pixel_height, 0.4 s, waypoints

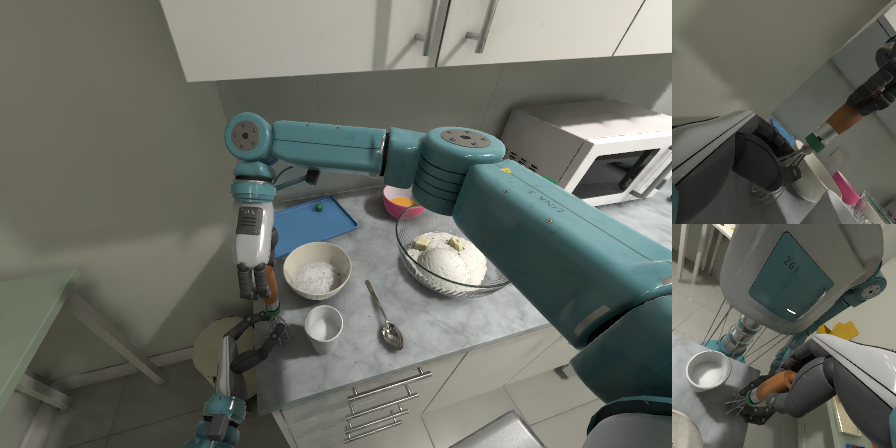R -116 360 268, -2 100 -1, -8 -1 -100, 22, tips 15 25 124, 21 64 125, 4 62 125. L -123 484 265, 71 -3 70, 71 2 -71, 17, tips 16 -29 124, 21 -59 125, 5 -63 125. Base. Head -22 41. Camera 557, 0 66 76, 100 0 0

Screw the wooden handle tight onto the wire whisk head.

R264280198499577499485t501514496i499490497m500494498 L272322071499500500485t500475491i499516494m500511496 B500500500 E501500
